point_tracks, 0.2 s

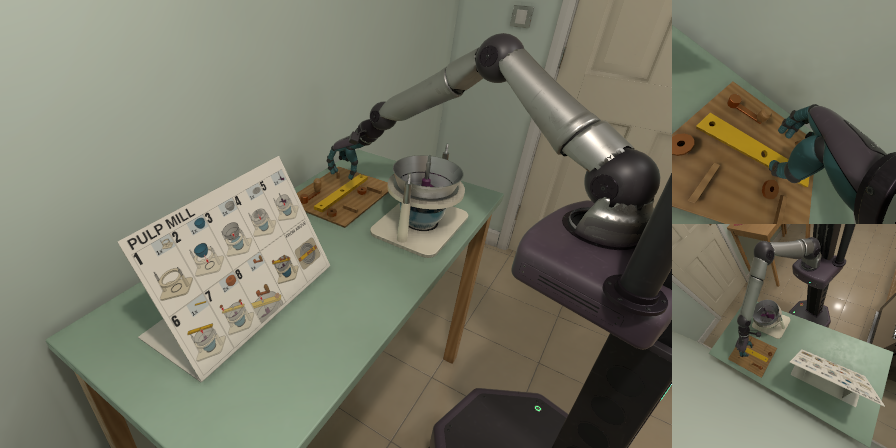R 20 -159 1377, -4 82 58, -82 -36 45, 46, tips 15 16 124, 24 77 125, 6 77 125, -10 40 66, -22 40 59. Base. Camera 719, 1 -83 -56
0: (343.5, 135.1, 1.308)
1: (350.4, 174.6, 1.363)
2: (332.8, 168.1, 1.392)
3: (0.015, 0.016, 0.124)
4: (0.024, 0.077, 0.125)
5: (0.006, 0.077, 0.125)
6: (-0.010, 0.040, 0.066)
7: (-0.022, 0.040, 0.059)
base: (0.000, 0.000, 0.000)

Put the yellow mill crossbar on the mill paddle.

0: (343.7, 145.5, 1.327)
1: (350.4, 184.2, 1.381)
2: (332.9, 177.5, 1.410)
3: (0.015, 0.017, 0.124)
7: (-0.021, 0.039, 0.059)
